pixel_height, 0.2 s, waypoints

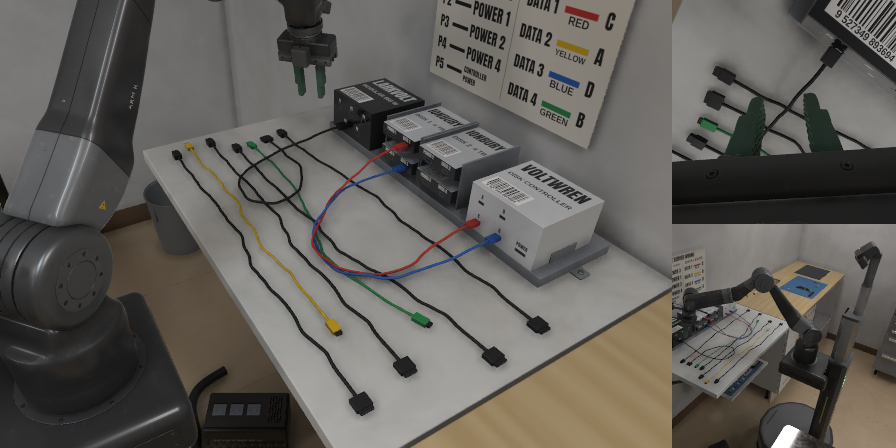R -49 446 1084, 6 99 16, 94 -1 -33, 33. Base. Camera 575, 0 59 80, 100 -1 0

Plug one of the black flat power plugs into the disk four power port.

R301090124500482501500 B500500500
